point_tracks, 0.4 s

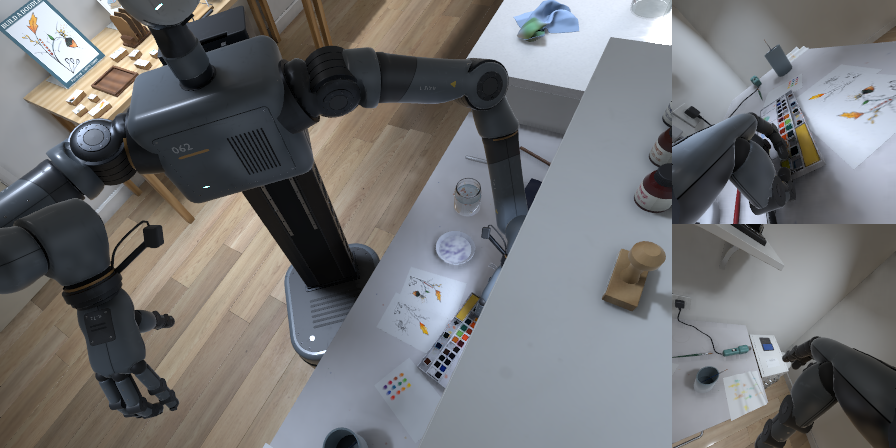R -242 194 594, 22 52 82, 17 81 -56, 96, tips 17 -13 122, 29 106 123, 6 107 125, -18 107 121. L 372 209 1034, 11 60 79, 55 -70 45, 3, tips 18 -31 107, 25 -58 109, 6 -44 70, -13 -41 63. Base. Camera 1796, -22 -52 -82
0: (107.1, 334.3, 0.495)
1: (165.9, 321.4, 0.627)
2: (161.2, 403.2, 0.562)
3: (0.017, -0.013, 0.122)
4: (0.029, 0.106, 0.123)
5: (0.006, 0.107, 0.125)
6: (-0.018, 0.107, 0.121)
10: (495.7, 284.3, 0.939)
11: (488.1, 304.1, 1.039)
12: (484.4, 311.5, 1.029)
13: (0.018, -0.031, 0.107)
14: (0.025, -0.058, 0.109)
15: (0.006, -0.044, 0.070)
16: (-0.013, -0.041, 0.063)
base: (0.000, 0.000, 0.000)

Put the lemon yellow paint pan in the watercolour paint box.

0: (107.2, 334.6, 0.495)
1: (166.0, 321.6, 0.626)
2: (161.2, 403.4, 0.562)
10: (491.9, 289.9, 0.936)
11: (487.5, 304.7, 1.040)
12: (484.2, 311.6, 1.033)
13: (0.018, -0.033, 0.107)
14: (0.025, -0.054, 0.108)
15: (0.006, -0.044, 0.071)
